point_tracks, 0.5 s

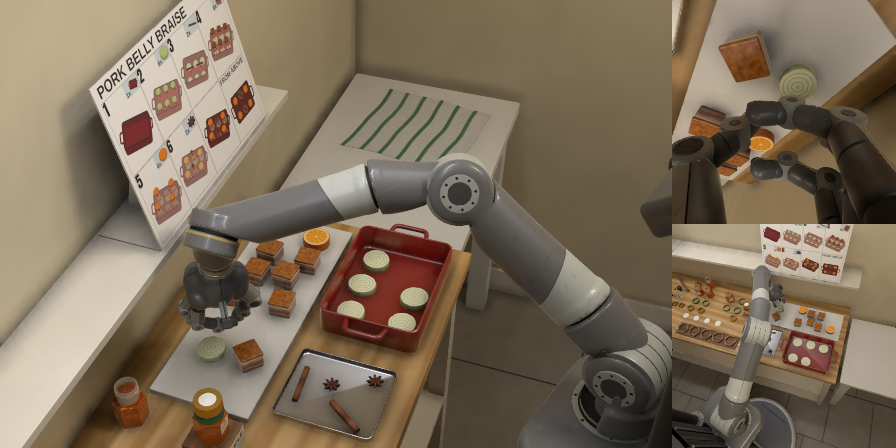R -217 168 1771, -8 55 83, -98 13 -18, 45, tips 0 -37 176, 30 -21 141, 0 31 180, -30 -21 141. Base. Camera 1376, -1 -76 -65
0: (215.4, 281.7, 1.671)
1: (234.5, 311.9, 1.776)
2: (199.5, 317.0, 1.765)
3: (0.000, -0.037, 0.176)
4: (0.030, -0.021, 0.141)
5: (0.000, 0.031, 0.180)
6: (-0.030, -0.021, 0.141)
base: (0.000, 0.000, 0.000)

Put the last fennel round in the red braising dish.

0: (207.6, 284.2, 1.666)
1: (225.8, 314.3, 1.772)
2: (191.0, 320.2, 1.758)
5: (0.000, 0.032, 0.180)
